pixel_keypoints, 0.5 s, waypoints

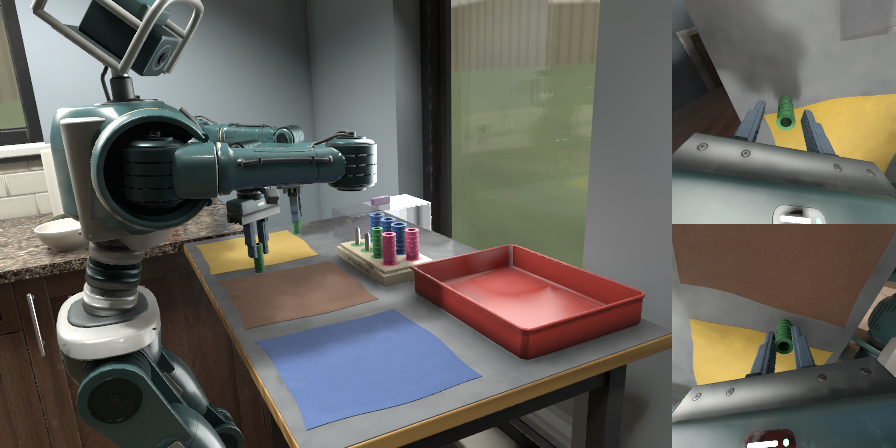R -170 57 1165, 7 96 27, -63 25 -74, 22. L -106 -24 1436, 7 96 28, -3 28 -96, 51. Base. Camera 406, -6 -96 -27

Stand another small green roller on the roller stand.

R414433491426510490414517494 B500500500
